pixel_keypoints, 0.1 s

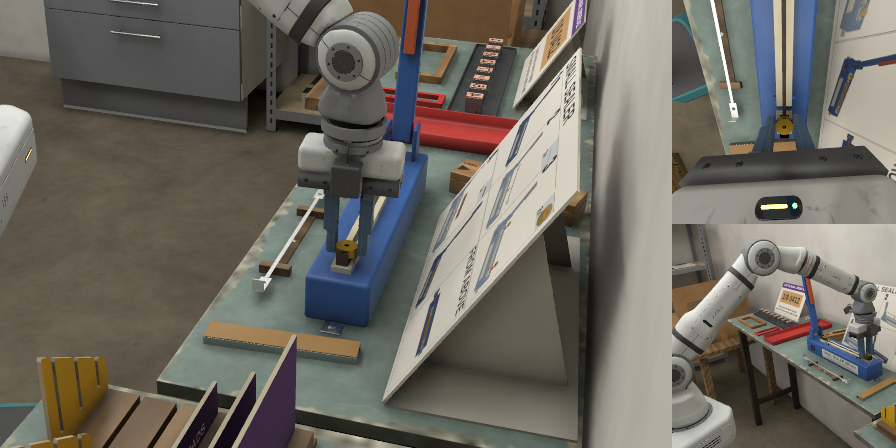R 13 20 1034, -4 88 48, 98 12 -14, 25. Base. Camera 592, 4 -88 -47

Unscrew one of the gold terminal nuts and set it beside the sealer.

R514380498492528489524520509
